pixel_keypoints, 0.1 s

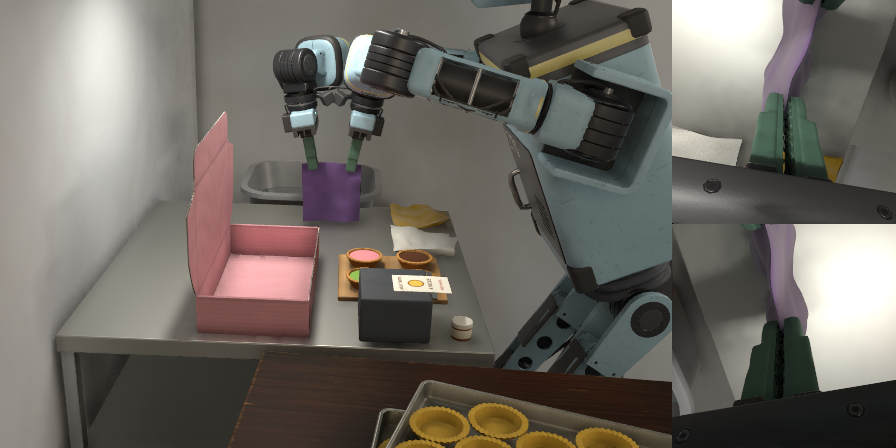R -50 -129 1622, 16 93 34, -3 35 -94, 3. L 33 -125 1616, -22 91 34, 3 -34 94, 4. Base. Camera 580, 3 -94 -35

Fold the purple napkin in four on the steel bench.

R466330484476410487476417483 L528334484515413487515419483 B500500500
